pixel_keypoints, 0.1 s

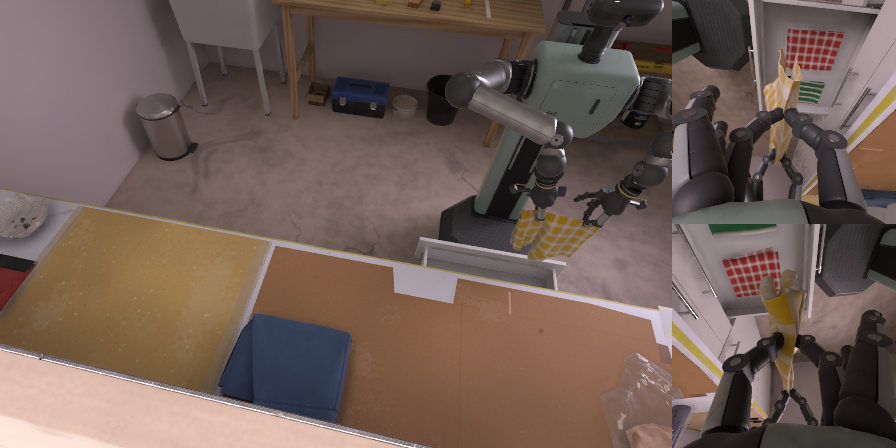R 646 -28 1339, 22 60 77, 22 -80 56, 0, tips 0 -7 146, 23 89 140, 0 9 148, -23 78 145. L 785 -13 1307, -21 53 82, -21 80 -57, 0, tips 0 9 146, 23 -77 145, 0 -6 148, -23 -78 145. Base. Camera 1979, 1 -61 -79

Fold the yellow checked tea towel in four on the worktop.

R703455513698497510696486514t500526484i500500500m500461474 L774466513t500473484i500500500m500540472r500500500 B500500500
